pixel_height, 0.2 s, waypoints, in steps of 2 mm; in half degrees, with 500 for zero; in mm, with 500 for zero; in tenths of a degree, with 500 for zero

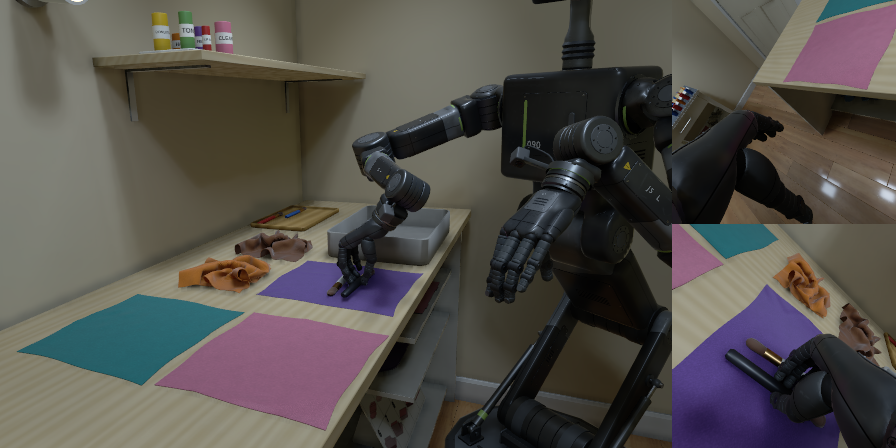R 38 370 1010, 0 100 0, -94 0 33, 12, tips 15 32 125, 21 59 126, 4 59 126, -12 55 121, -28 54 109. L 267 259 680, 0 100 0, 85 0 53, 96, tips 15 12 123, 21 -106 124, 4 -106 125, -13 -107 122, -28 -104 102. Base. Camera 1191, 0 24 97, 100 2 0

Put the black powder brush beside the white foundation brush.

R356277411500500500488t500501500i500499500m500499500r500499500l500500500 L521281466500500500500 B500500500
